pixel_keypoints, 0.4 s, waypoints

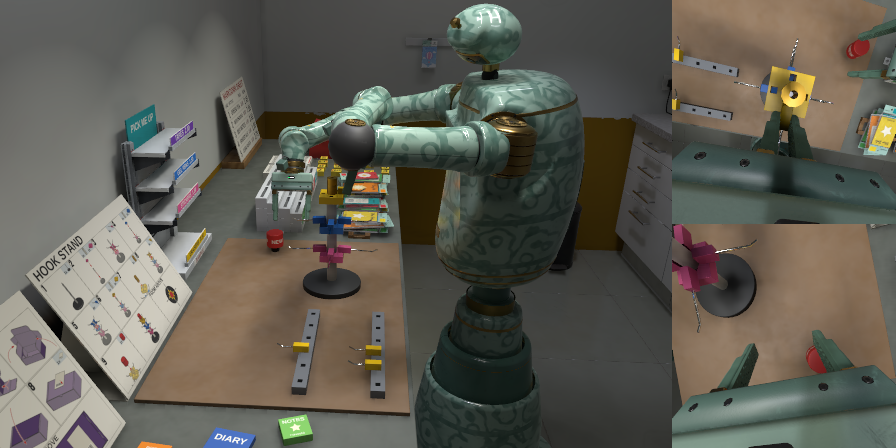R -124 -20 1663, -3 100 -5, -100 -3 4, 77. L 28 -87 1452, -27 88 38, 7 -38 92, 13. Base. Camera 1549, 0 -92 -38

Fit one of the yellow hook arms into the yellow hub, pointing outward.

R456424500 L525377501511441506510451495 B500500500
